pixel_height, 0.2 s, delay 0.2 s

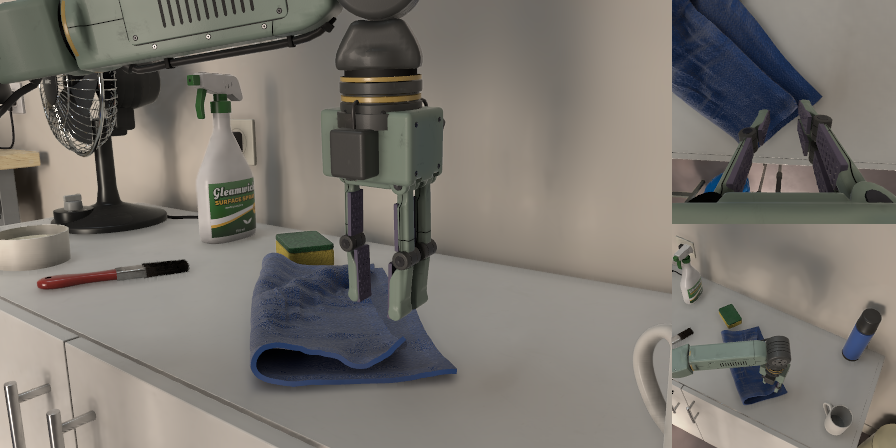R 36 160 493, 1 100 7, 79 3 -62, 36. Camera 236, 0 21 98, 100 2 0

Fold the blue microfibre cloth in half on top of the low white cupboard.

R385286077499493504500
